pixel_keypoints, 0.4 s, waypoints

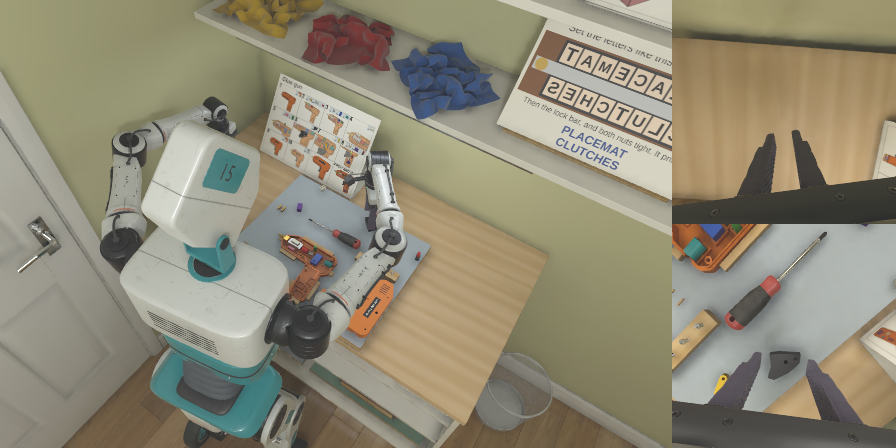R 112 -24 1621, -4 61 79, -7 -79 60, 68. L -381 -195 1707, -4 60 80, 37 -73 57, 25. Base. Camera 1342, 4 -61 -79

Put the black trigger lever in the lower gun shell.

R534463519533512518530481518 L385377500 B500500500
